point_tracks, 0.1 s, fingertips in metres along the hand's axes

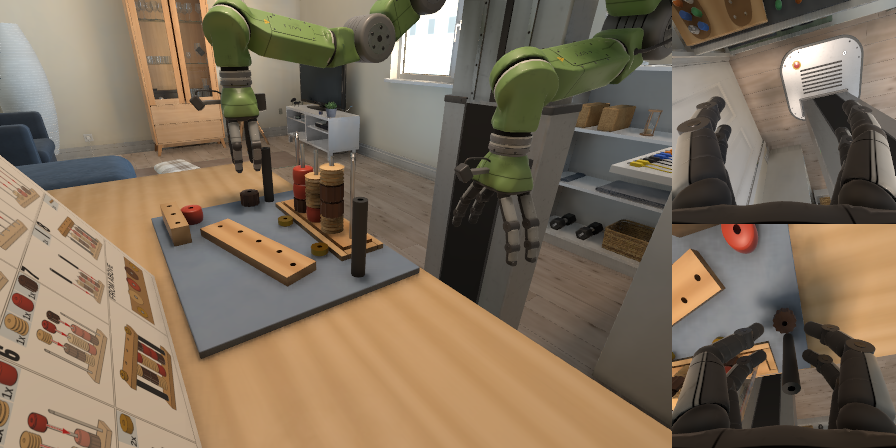R -192 -134 755, 1 90 43, -35 -40 85, 44, tips 18 -30 147, 18 30 147, -18 30 146, -18 -30 147. L 273 20 626, 0 90 43, -28 -41 87, 126, tips 18 74 147, 18 -74 147, -18 -74 147, -18 74 147. Base. Camera 1095, 0 -90 -43
0: (237.8, 101.0, 0.704)
1: (247.0, 164.0, 0.728)
2: (243.1, 156.5, 0.782)
3 thumb: (0.018, -0.030, 0.147)
4 index: (0.018, 0.030, 0.147)
5 middle: (-0.018, 0.030, 0.146)
6 ring: (-0.018, -0.030, 0.147)
10: (503.2, 168.6, 0.575)
11: (464.7, 218.2, 0.689)
12: (520.1, 254.6, 0.562)
13 thumb: (0.018, 0.074, 0.147)
14 index: (0.018, -0.074, 0.147)
15 middle: (-0.018, -0.074, 0.147)
16 ring: (-0.018, 0.074, 0.147)
base: (0.000, 0.000, 0.000)

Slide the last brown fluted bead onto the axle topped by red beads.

0: (239.7, 115.2, 0.716)
1: (248.3, 176.7, 0.741)
2: (244.2, 168.4, 0.795)
10: (503.5, 168.7, 0.575)
11: (464.9, 218.2, 0.689)
12: (520.3, 254.7, 0.562)
